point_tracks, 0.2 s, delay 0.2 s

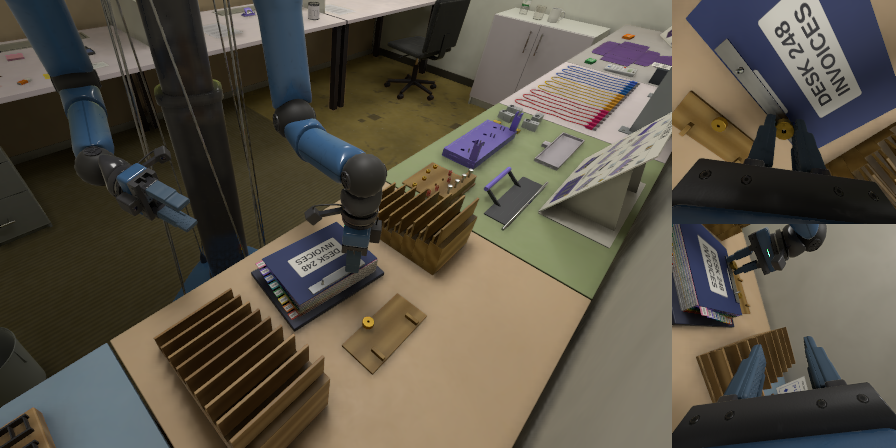R -281 -19 655, 87 43 -25, 8 -62 -78, 50. L 37 80 760, -5 73 68, 13 -67 73, 23. Base. Camera 656, 5 -73 -68
0: (134.7, 186.4, 0.685)
1: (187.1, 224.2, 0.683)
2: (177.4, 199.9, 0.628)
10: (357.4, 219.0, 0.678)
11: (353.2, 252.8, 0.776)
12: (351.1, 268.1, 0.745)
base: (0.000, 0.000, 0.000)

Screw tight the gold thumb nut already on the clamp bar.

0: (134.7, 186.4, 0.685)
1: (187.1, 224.3, 0.683)
2: (177.4, 200.0, 0.628)
10: (357.3, 219.0, 0.678)
11: (356.1, 258.6, 0.764)
12: (348.3, 262.1, 0.756)
